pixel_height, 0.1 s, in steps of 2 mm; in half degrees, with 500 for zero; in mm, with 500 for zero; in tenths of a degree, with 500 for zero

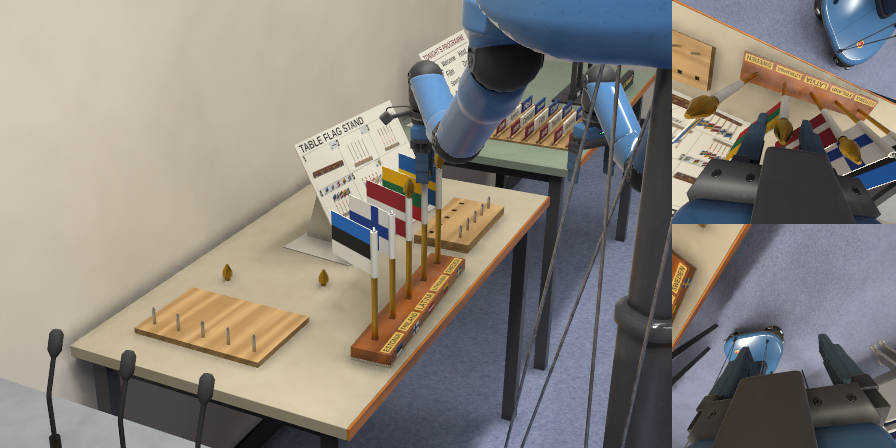R 589 832 2181, 0 100 0, 89 0 45, 94. L 196 805 2117, 2 100 -2, -27 -1 -96, 46. Base. Camera 1865, 0 40 92, 100 1 0

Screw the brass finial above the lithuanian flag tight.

R590172517 L424173530499446502500 B500500500
